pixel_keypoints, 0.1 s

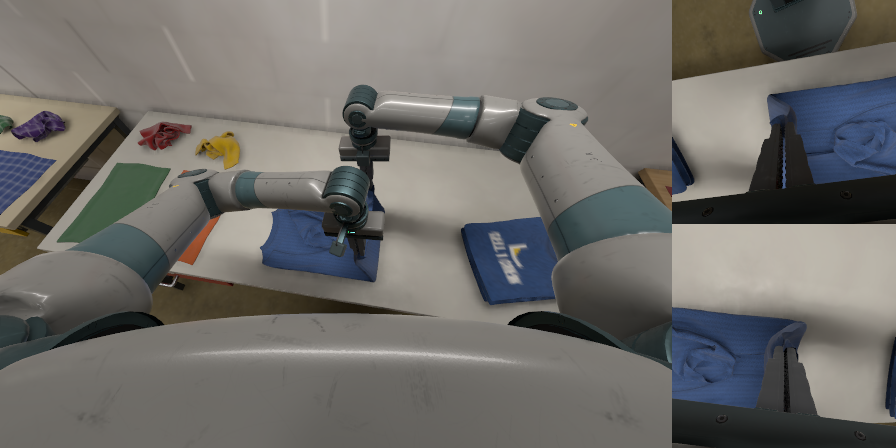R 100 -127 736, 18 49 85, 97 7 -24, 3. L 63 70 632, 17 49 86, -97 -7 23, 5. Base. Head 0 62. Camera 1627, 0 -47 -88

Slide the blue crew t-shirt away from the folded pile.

R527396500528438499532438502 L517506500516537502528538499 B510557498
